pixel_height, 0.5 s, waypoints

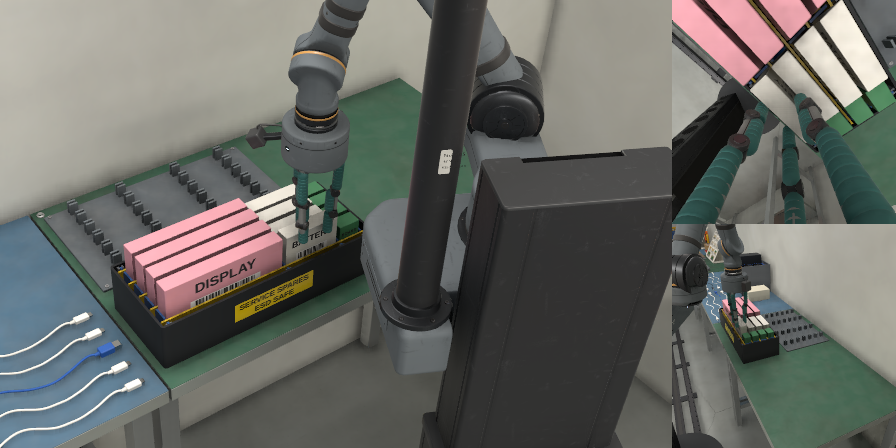R 21 1055 1260, 0 100 0, -60 0 80, 38. Base. Camera 1187, 4 64 77, 100 -6 0

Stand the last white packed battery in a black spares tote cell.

R310224131500500500510 B500500500
